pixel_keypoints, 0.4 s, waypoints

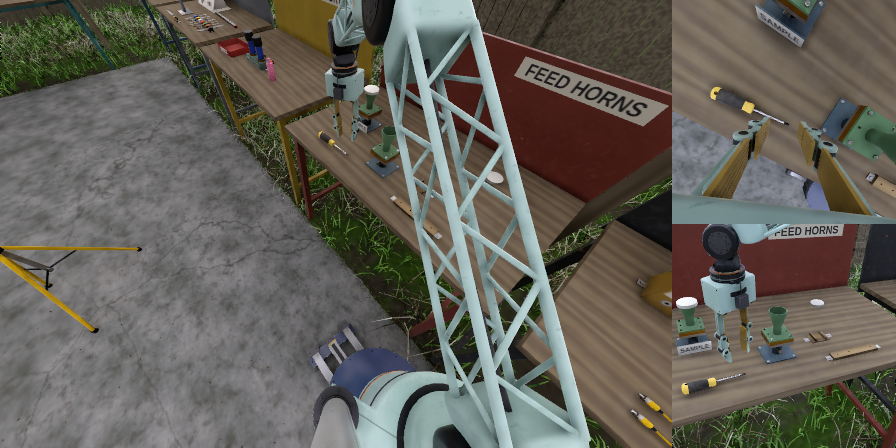R 46 -398 978, 7 56 83, 87 37 -32, 56. Camera 710, 0 -55 -84

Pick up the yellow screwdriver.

R498318539490359523506356552
